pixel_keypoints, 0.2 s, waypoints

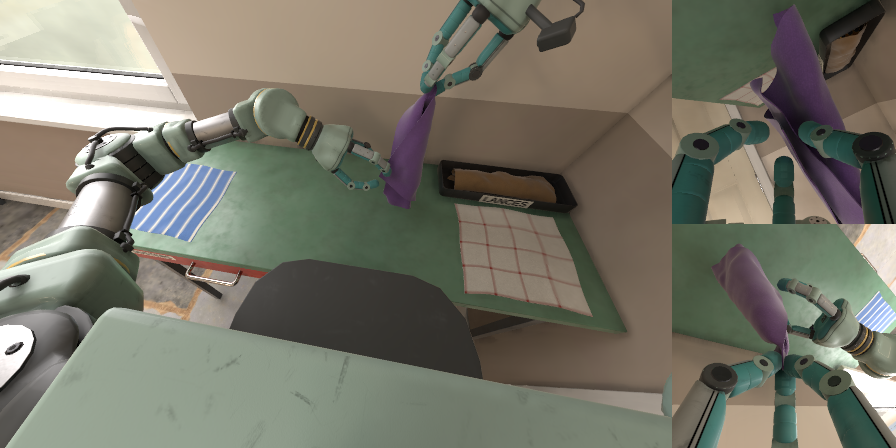R 152 -223 352, -41 45 79, -90 -34 -28, 0, tips 0 -10 148, 4 4 149, -6 5 148. L 92 -110 481, 87 39 31, 17 -82 55, 29, tips 0 23 147, 20 -11 147, -19 -11 147. Base. Head 10 56. Camera 1243, 0 -56 -83

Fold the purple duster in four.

R674143500612304519577270480t500534476i463476459m536478462 L498385509546415508546439509t500500500i500500500m500500500 B500500500
